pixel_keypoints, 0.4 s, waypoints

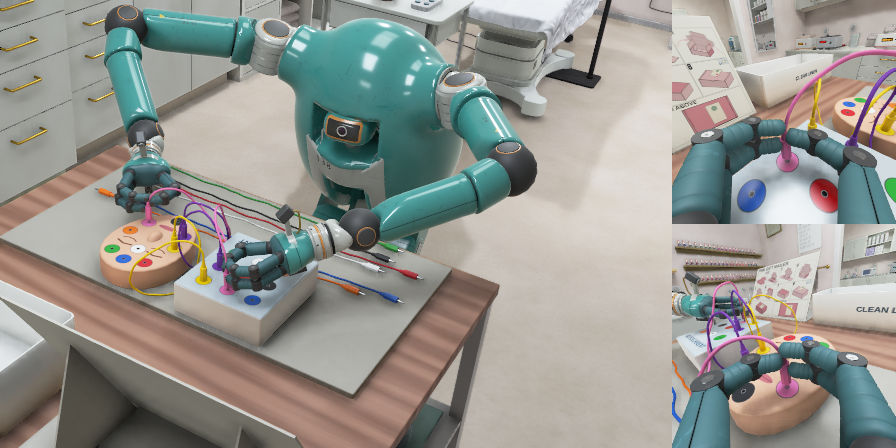R -342 -34 1541, 19 60 -77, -98 9 -17, 0, tips 0 -10 129, 12 3 132, -12 11 131. L -180 76 1361, -94 28 -21, -32 -41 85, 1, tips 0 10 131, 12 -7 128, -12 -8 133. Base. Camera 912, 9 -84 -53

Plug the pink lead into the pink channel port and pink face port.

R311420502318475502307476502t500514490i500488491m500488493 L458541502387571500389578504t500484488i500505497m500518490
